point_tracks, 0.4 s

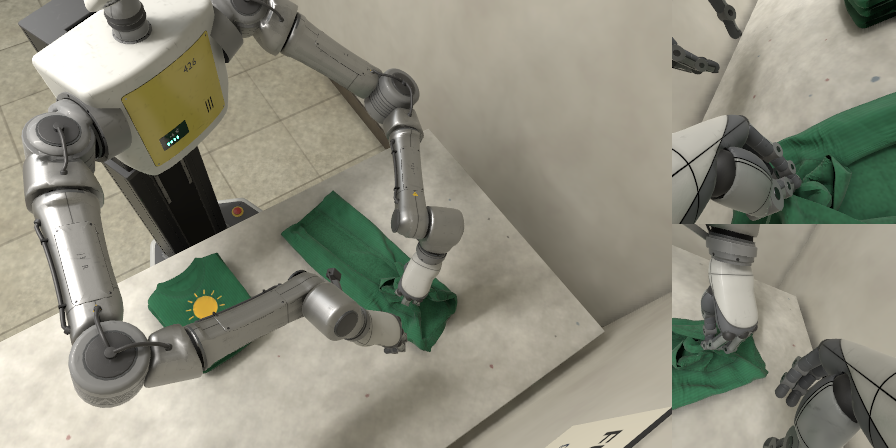R 78 236 1010, -12 46 88, 99 6 10, 42, tips 14 22 134, 25 80 135, 7 80 135, -11 80 132. L 174 153 1169, 5 29 96, 40 -88 24, 0, tips 20 -57 129, 27 -59 136, 6 -58 135, -12 -53 131. Base. Camera 1165, 3 -46 -89
0: (384.1, 319.0, 0.904)
1: (357.7, 334.7, 1.007)
2: (386.9, 335.9, 1.013)
3: (0.014, 0.022, 0.134)
4: (0.025, 0.080, 0.135)
5: (0.007, 0.080, 0.135)
6: (-0.011, 0.080, 0.132)
10: (411.1, 276.8, 1.055)
11: (407.9, 282.0, 1.172)
12: (404.9, 289.5, 1.167)
13: (0.020, -0.057, 0.129)
14: (0.027, -0.059, 0.136)
15: (0.006, -0.058, 0.135)
16: (-0.012, -0.053, 0.131)
base: (0.000, 0.000, 0.000)

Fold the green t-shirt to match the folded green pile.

0: (384.2, 318.9, 0.904)
1: (357.7, 334.6, 1.007)
2: (387.0, 335.9, 1.013)
3: (0.014, 0.021, 0.134)
4: (0.025, 0.081, 0.135)
10: (407.2, 284.1, 1.062)
11: (404.5, 287.5, 1.180)
12: (401.5, 295.0, 1.175)
13: (0.022, -0.081, 0.114)
14: (0.020, -0.035, 0.124)
15: (0.006, -0.047, 0.129)
